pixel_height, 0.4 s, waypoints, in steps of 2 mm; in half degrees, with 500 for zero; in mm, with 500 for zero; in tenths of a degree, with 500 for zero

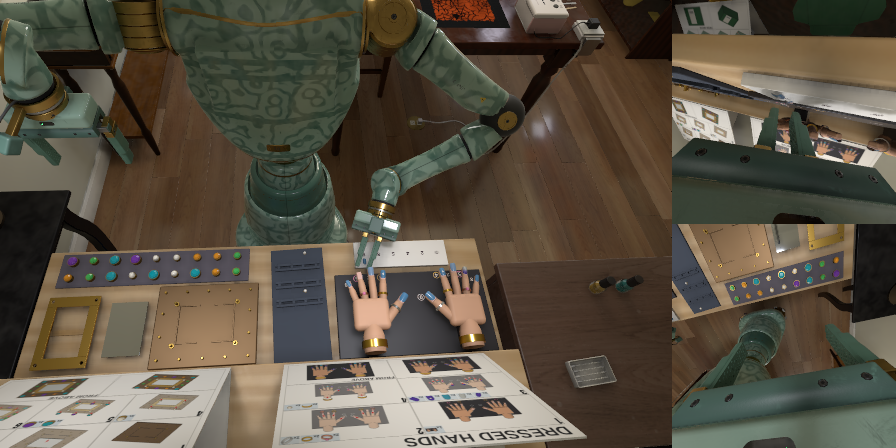R -391 540 408, 1 100 1, -100 1 -6, 110. L 114 867 356, -28 42 -86, 95 0 -31, 17. Base. Camera 1682, 5 88 47, 100 -5 0

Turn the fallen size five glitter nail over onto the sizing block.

R089155571 L361272403500500500500 B500500500
